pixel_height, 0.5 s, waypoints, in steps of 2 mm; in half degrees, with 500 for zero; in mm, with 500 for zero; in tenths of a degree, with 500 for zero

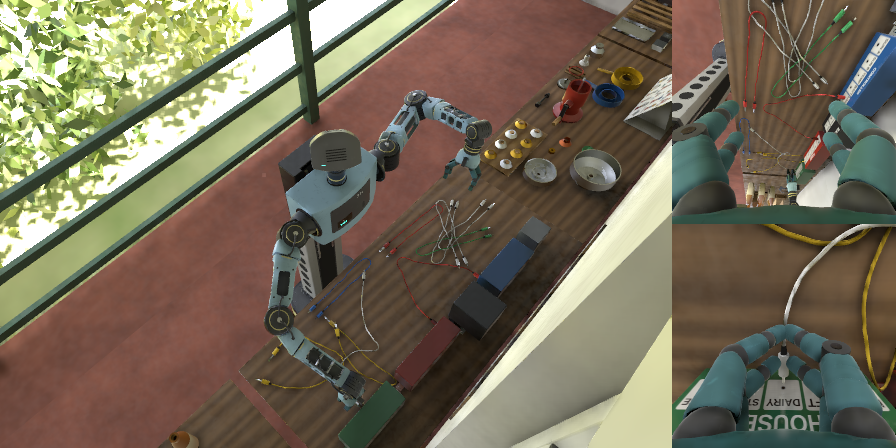R -28 1745 369, -4 100 4, 68 0 73, 0, tips 19 -4 131, 19 6 132, -19 10 130, -19 -11 131. L 406 1458 1098, -15 96 -22, 82 0 -57, 88, tips 19 52 131, 19 -52 131, -19 -52 131, -19 52 131. Base. Camera 2594, -4 85 53, 100 5 0

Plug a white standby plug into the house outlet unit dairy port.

R352398425502500502500t500519489i500470481m500474485r500526486 L459178568500500500501t500499500i500500500m500499499r500500500 B500500500
